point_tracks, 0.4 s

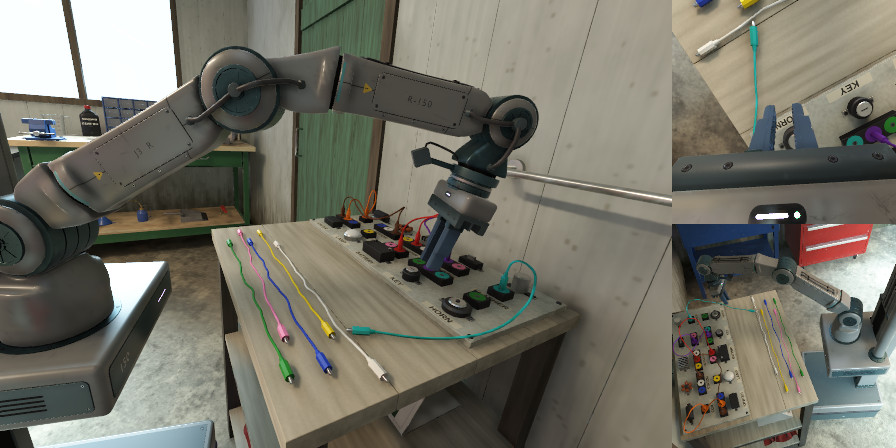R 157 57 493, -33 89 32, -6 -35 93, 18. Base. Camera 318, 7 -95 -31
0: (465.2, 190.0, 0.455)
1: (435.0, 263.0, 0.475)
2: (426.9, 252.4, 0.510)
base: (0.000, 0.000, 0.000)

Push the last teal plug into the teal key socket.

0: (457.4, 222.2, 0.444)
1: (406.6, 285.8, 0.458)
2: (401.4, 273.9, 0.493)
